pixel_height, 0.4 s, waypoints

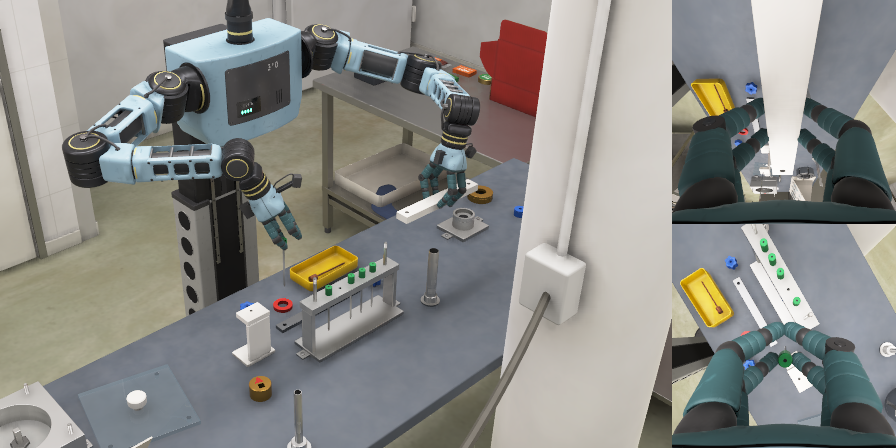R -98 987 1551, 44 89 10, 21 0 -98, 0, tips 19 -6 130, 19 7 131, -19 15 131, -19 -13 131. L 249 1014 1764, -19 97 -17, 67 0 -74, 27, tips 19 22 131, 19 -22 130, -19 -22 131, -19 21 130. Base. Camera 1269, 0 52 85, 100 0 0

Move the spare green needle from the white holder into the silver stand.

R333225282500500499500t500502499i500497498m500494498r500507498 L438197255500500500485t500477492i499538478m499538478r499463478 B500500500
